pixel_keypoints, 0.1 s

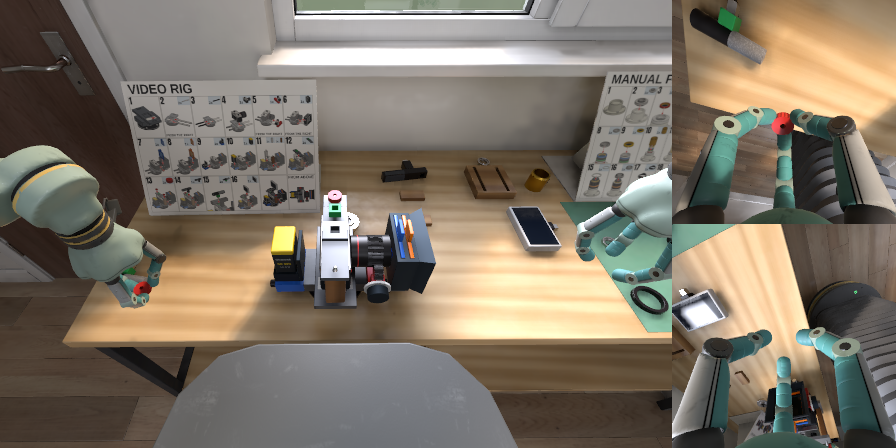R 401 50 456, 0 66 75, -76 49 -43, 33, tips 0 -25 147, 22 12 147, -21 12 146. L -340 111 544, 0 65 76, 66 -57 49, 19, tips 0 16 146, 16 -10 146, -16 -9 146. Base. Head -1 49. Camera 567, 0 -66 -76

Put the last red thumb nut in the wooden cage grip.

R836462500777536498764563503t500500500i500500500m500500500 L302520460341577462330593472t500487494i482510491m518510490 B500500500
